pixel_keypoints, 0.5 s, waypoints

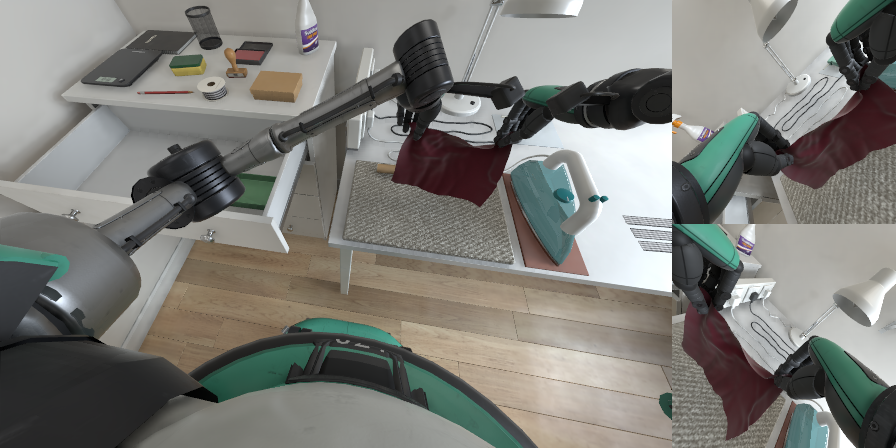R 336 -168 446, -2 35 94, -8 -93 35, 0, tips 17 44 124, 21 54 127, 4 44 124, -13 47 122, -27 49 109. L 172 -192 464, 10 37 92, -39 87 -31, 0, tips 14 -40 125, 21 -52 126, 4 -48 125, -13 -47 122, -28 -49 110. Base. Camera 534, -2 -49 -87

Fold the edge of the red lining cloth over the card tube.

R730318452671406461667393463t499515494i499486495m500499499r500500500l500500500 L601301454579390463583379465t503479492i499512495m500505497r500500500l500499500 B500500500
